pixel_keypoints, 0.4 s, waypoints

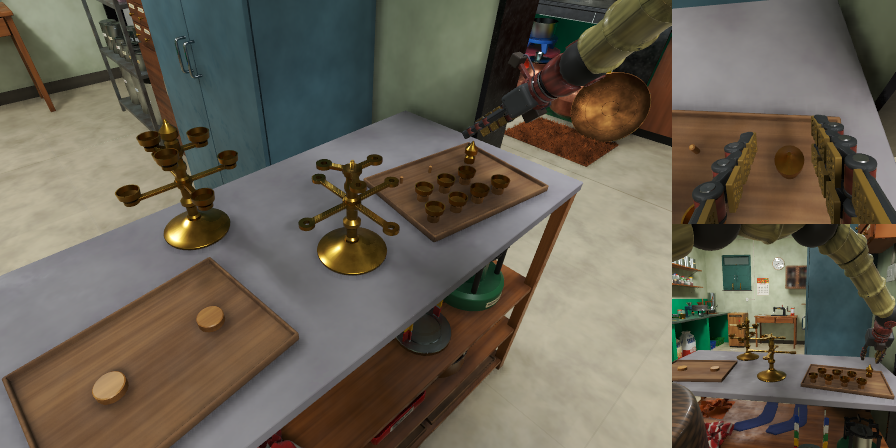R 346 -232 982, -39 22 90, 81 -38 44, 48. Camera 1348, -2 -78 -63

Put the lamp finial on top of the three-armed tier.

R672358544626392541644381539
